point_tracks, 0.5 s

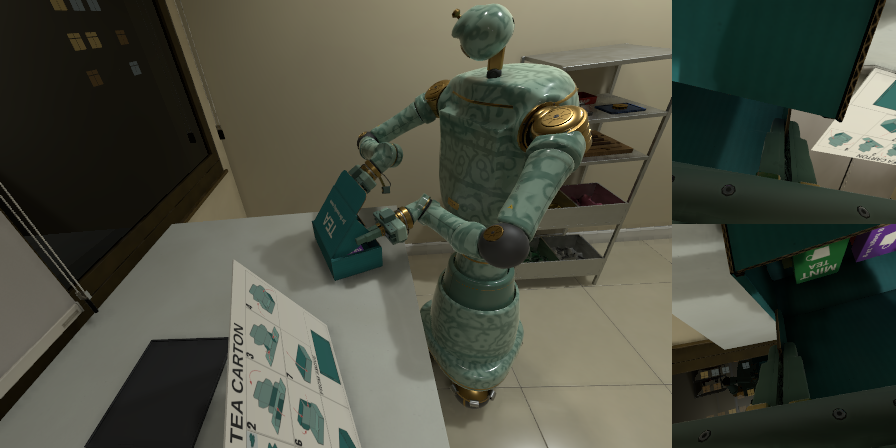R 12 -82 1035, -74 66 14, 25 47 -84, 2. L 65 42 881, -91 40 -13, 33 50 -80, 2. Base. Camera 631, -13 -83 -54
0: (366.3, 173.1, 1.018)
1: (337.7, 196.6, 1.045)
2: (339.5, 199.4, 1.026)
10: (396.2, 220.9, 0.896)
11: (359.8, 240.4, 0.872)
12: (356.6, 236.1, 0.889)
base: (0.000, 0.000, 0.000)

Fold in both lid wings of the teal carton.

0: (366.1, 173.2, 1.016)
1: (336.0, 194.5, 1.058)
2: (341.3, 202.4, 1.006)
10: (395.9, 221.0, 0.897)
11: (359.6, 240.8, 0.874)
12: (356.5, 236.5, 0.892)
